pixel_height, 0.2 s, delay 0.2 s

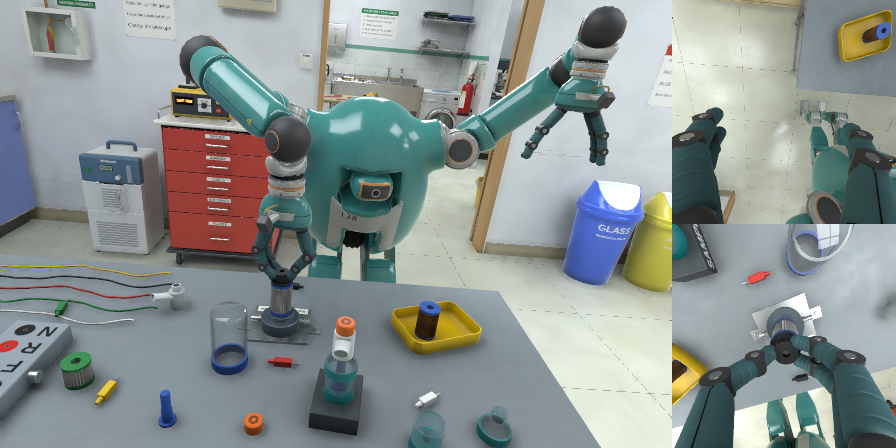R -63 374 647, 0 100 -1, -95 0 31, 15, tips 0 -16 144, 12 15 145, -12 17 145. L 480 164 836, 0 100 0, -100 0 -3, 126, tips 0 75 145, 12 -74 147, -12 -74 147. Base. Camera 500, 3 39 92, 100 -8 0

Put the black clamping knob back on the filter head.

R282270126500475500507t500496501i500504500m500504500 L562153337 B500500500
